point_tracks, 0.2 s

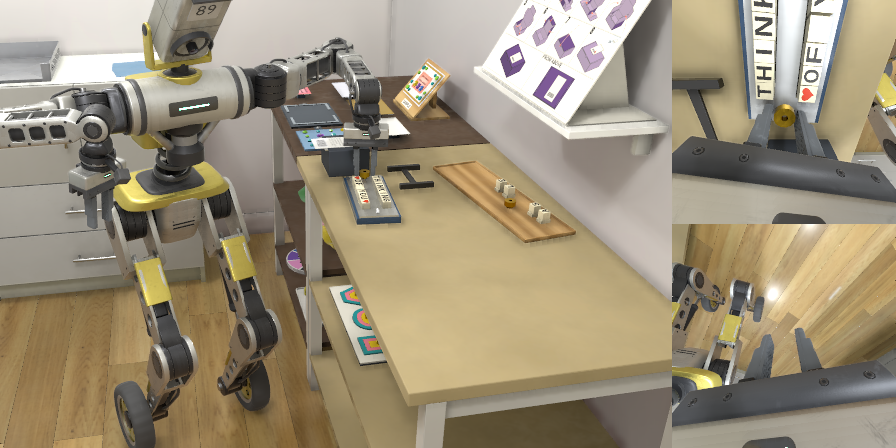R -480 -12 1575, -12 86 50, -49 38 -78, 30. L 74 -136 1980, -1 90 44, -100 -3 3, 30. Base. Camera 792, 1 -90 -44
0: (97.0, 164.4, 1.515)
1: (107.6, 212.8, 1.595)
2: (89.6, 222.0, 1.556)
10: (365.3, 124.9, 1.927)
11: (354.2, 169.5, 1.980)
12: (373.7, 170.0, 1.979)
base: (0.000, 0.000, 0.000)

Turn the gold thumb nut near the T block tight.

0: (97.0, 164.4, 1.515)
1: (107.6, 212.8, 1.594)
2: (89.6, 222.0, 1.556)
10: (365.3, 124.8, 1.927)
11: (354.2, 169.0, 1.982)
12: (373.7, 170.2, 1.977)
